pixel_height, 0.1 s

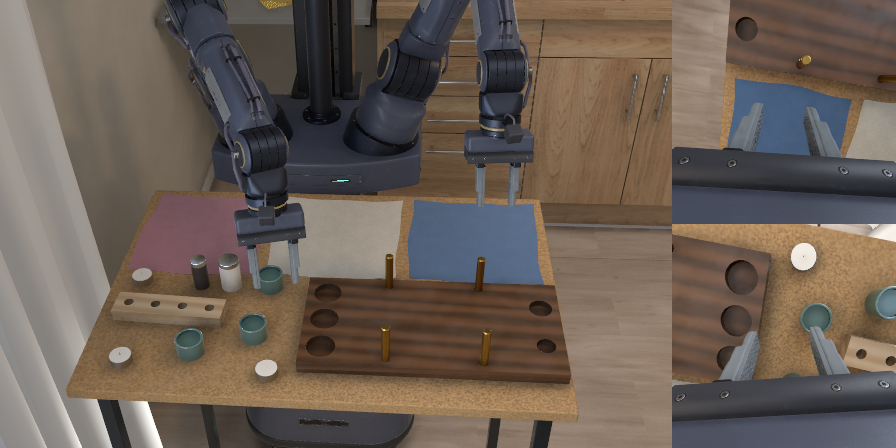R -131 909 1035, 4 96 -28, -98 -1 -18, 53. L 252 849 1161, 0 97 -26, -100 0 1, 43. Base. Camera 1026, -2 61 79, 100 3 0

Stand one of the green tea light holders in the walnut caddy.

R246286113499507500504 L495198177 B500500500
